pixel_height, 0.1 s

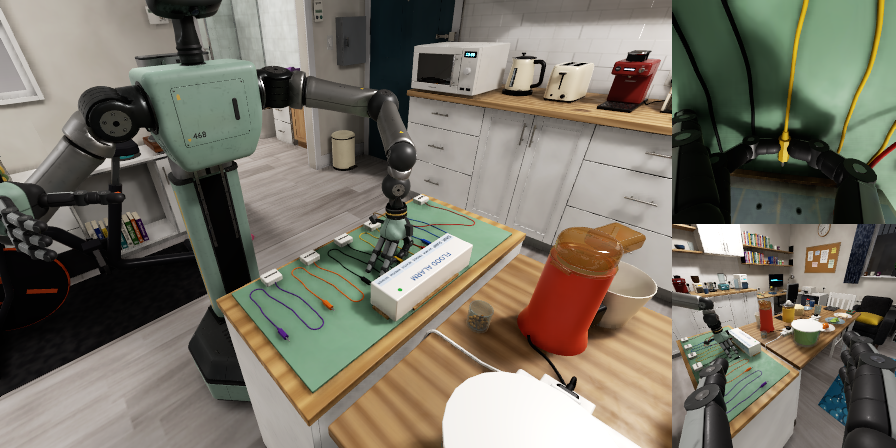R -407 243 440, 98 15 -10, -9 -8 -99, 126, tips 0 -75 145, 23 74 147, 0 74 147, -23 74 147. L 157 615 770, 5 99 -14, 76 5 64, 5, tips 0 12 127, 23 -96 135, 0 -10 130, -23 -92 138. Base. Camera 624, -2 53 85, 100 4 0

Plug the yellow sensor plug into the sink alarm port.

R080216381 L396260009500500500495t500482488i500507505m500528477r500503502
